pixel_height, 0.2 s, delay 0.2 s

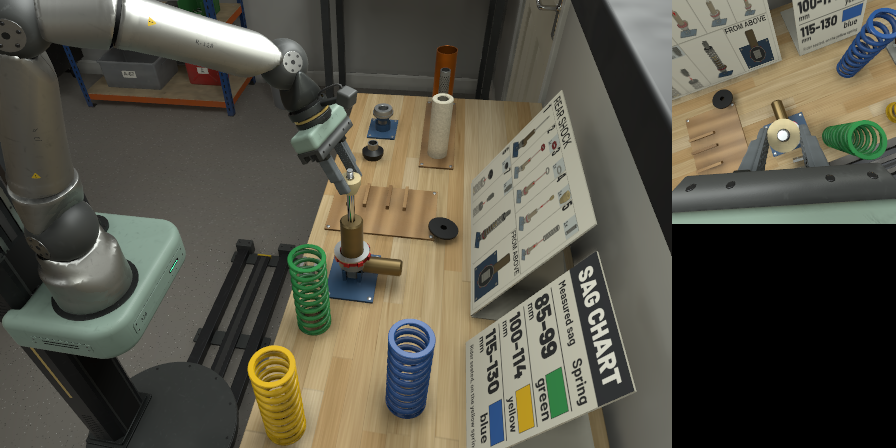R -2 545 705, 43 88 -21, -45 1 -89, 36. Camera 800, -3 68 74, 100 4 0

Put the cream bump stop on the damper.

R348205194500500500484
